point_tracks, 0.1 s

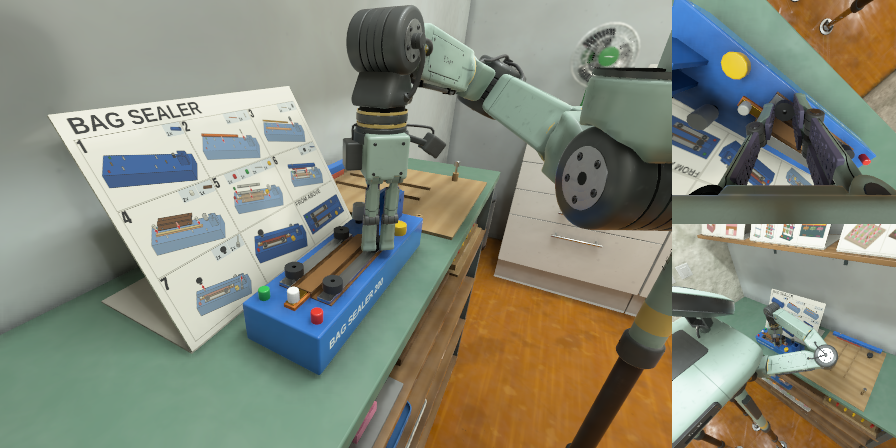R 57 13 496, 0 90 44, 13 44 -89, 22. Base. Camera 323, 0 -89 -45
0: (378.7, 150.1, 0.444)
1: (370.9, 225.4, 0.515)
2: (377.7, 238.8, 0.477)
base: (0.000, 0.000, 0.000)

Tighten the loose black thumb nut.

0: (379.2, 150.0, 0.443)
1: (373.2, 226.4, 0.512)
2: (375.9, 237.7, 0.480)
